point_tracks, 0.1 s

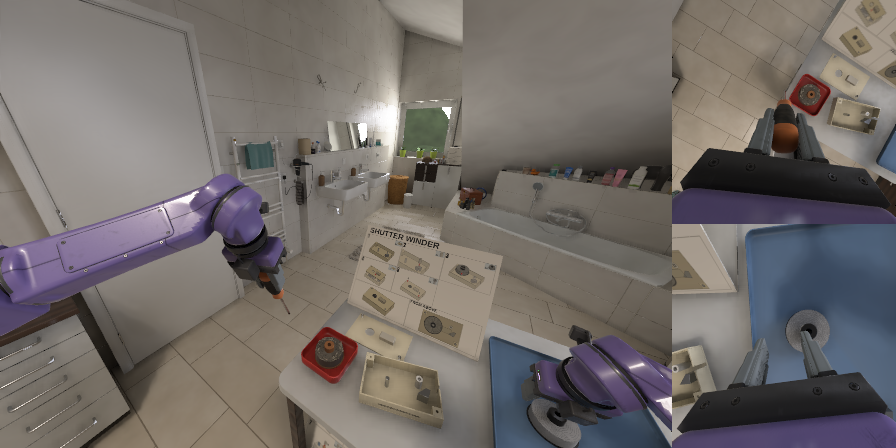R 422 352 454, 16 71 69, 91 16 -37, 46. L -138 121 476, 9 71 70, 97 8 -21, 29. Base. Camera 589, 0 -93 -38
0: (578.2, 384.3, 0.371)
1: (523.1, 389.8, 0.466)
2: (564.3, 404.5, 0.442)
10: (250.1, 243.8, 0.392)
11: (280.7, 281.7, 0.471)
12: (259.6, 278.6, 0.481)
base: (0.000, 0.000, 0.000)

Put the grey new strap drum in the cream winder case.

0: (602.2, 393.9, 0.365)
1: (544.1, 397.9, 0.460)
2: (588.7, 415.8, 0.431)
10: (250.0, 243.7, 0.392)
11: (274.3, 280.7, 0.474)
12: (265.7, 279.4, 0.478)
